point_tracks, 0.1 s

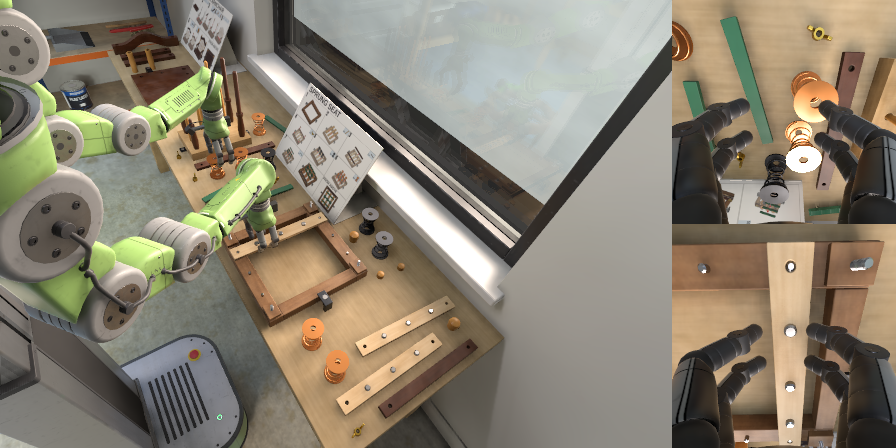R -218 46 1069, -9 65 75, -56 -66 50, 41, tips 19 -28 146, 18 30 147, -18 29 146, -18 -27 146. L -388 -231 1220, -9 66 75, -55 -66 51, 66, tips 18 41 147, 18 -41 147, -18 -41 147, -18 41 147. Base. Camera 911, 9 -66 -75
0: (258.3, 211.0, 0.978)
1: (265.7, 245.9, 1.053)
2: (256.2, 231.7, 1.084)
3: (0.019, -0.028, 0.146)
4: (0.018, 0.030, 0.147)
5: (-0.018, 0.029, 0.146)
6: (-0.018, -0.027, 0.146)
10: (213.8, 123.3, 1.130)
11: (214.5, 147.0, 1.242)
12: (224.4, 161.4, 1.198)
13: (0.018, 0.041, 0.147)
14: (0.018, -0.041, 0.147)
15: (-0.018, -0.041, 0.147)
16: (-0.018, 0.041, 0.147)
base: (0.000, 0.000, 0.000)

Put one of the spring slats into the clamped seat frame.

0: (263.6, 209.6, 0.939)
1: (272.2, 248.0, 1.009)
2: (259.7, 229.4, 1.048)
3: (0.019, -0.036, 0.146)
4: (0.018, 0.037, 0.147)
5: (-0.018, 0.038, 0.147)
6: (-0.018, -0.036, 0.146)
10: (213.6, 123.3, 1.129)
11: (214.3, 147.0, 1.241)
12: (224.2, 161.5, 1.197)
